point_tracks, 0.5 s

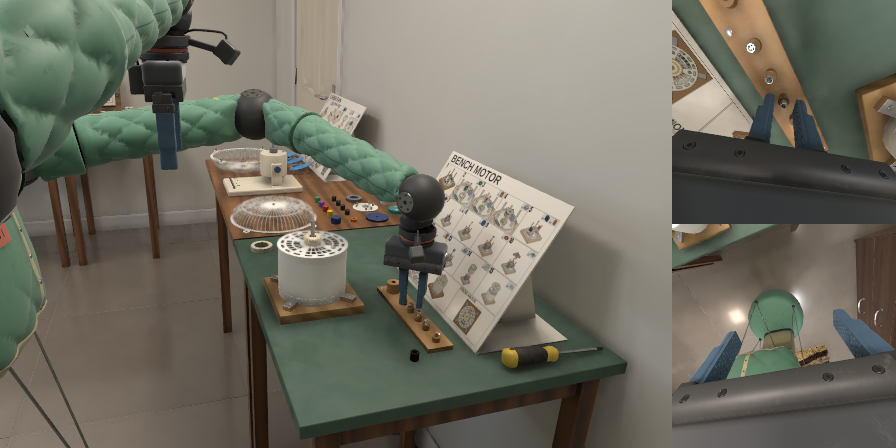R -229 -103 744, -3 94 35, 22 35 -91, 110. L 148 148 1045, -3 93 35, -93 -15 34, 23. Camera 540, 3 -94 -35
0: (163.5, 59.0, 0.702)
1: (173.4, 139.3, 0.803)
2: (167.7, 160.1, 0.685)
10: (415.5, 241.9, 1.003)
11: (400.0, 296.2, 1.052)
12: (421.3, 300.6, 1.038)

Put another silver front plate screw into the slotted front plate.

0: (163.6, 59.0, 0.702)
1: (173.5, 139.4, 0.803)
2: (167.7, 160.1, 0.685)
10: (415.3, 241.9, 1.003)
11: (405.8, 297.6, 1.048)
12: (415.8, 299.6, 1.041)
